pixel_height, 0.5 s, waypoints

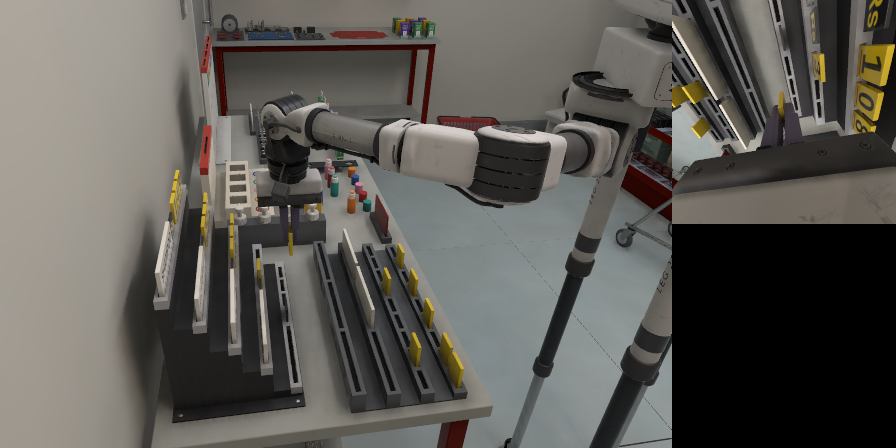R -71 508 804, 0 100 1, -99 1 -17, 5. Base. Camera 656, 1 52 86, 100 -3 0

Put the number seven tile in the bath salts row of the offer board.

R256244121500500500495 B500500500
